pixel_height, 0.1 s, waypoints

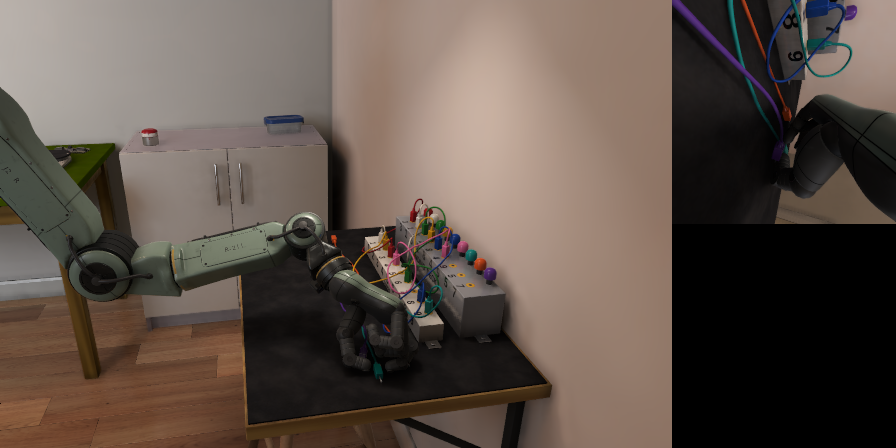R 68 523 661, -2 67 -74, 100 -4 -6, 10, tips 22 36 128, 23 77 130, 8 53 90, -14 49 80. Base. Camera 529, 0 38 93, 100 0 0

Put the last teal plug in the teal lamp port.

R377373004501499499496t501503500i501495500m500500500r500500500 B500500500
